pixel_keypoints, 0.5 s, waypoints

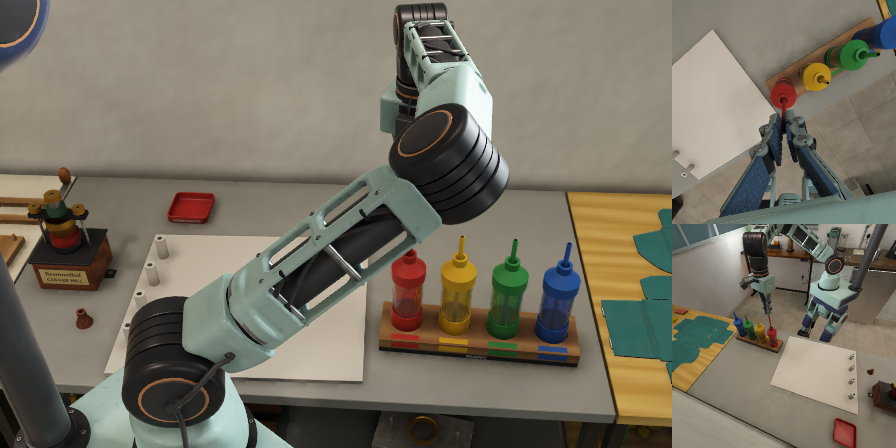R 122 -47 1210, 3 78 63, 92 23 -32, 7. Base. Camera 1058, -3 -77 -64

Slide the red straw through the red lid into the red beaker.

R576426547564512544582518543
